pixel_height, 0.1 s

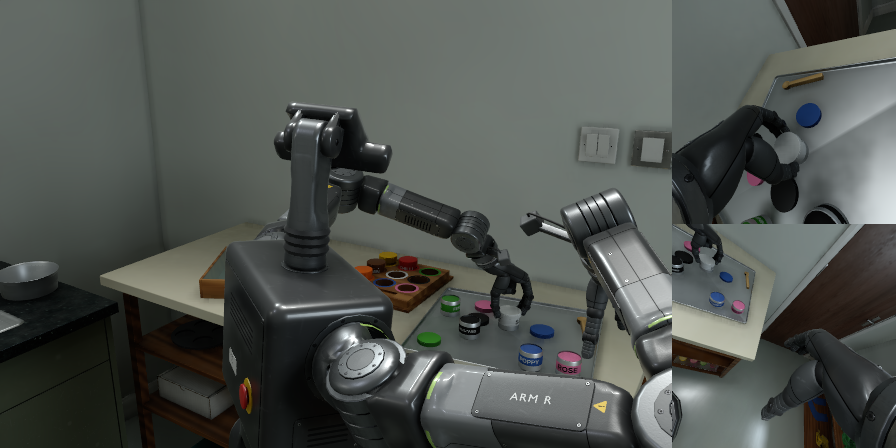R 383 415 783, 0 100 0, 75 0 66, 96, tips 15 -12 123, 21 106 124, 4 106 125, -13 107 122, -28 104 102. L 385 600 1263, 0 100 0, -94 0 -33, 46, tips 15 -16 124, 24 -76 125, 7 -77 125, -10 -41 64, -21 -39 58. Base. Camera 646, 0 29 96, 100 1 0

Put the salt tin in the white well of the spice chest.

L508308048500500500484t501479496i499511498m499512497r500500497l501500498 B500500500
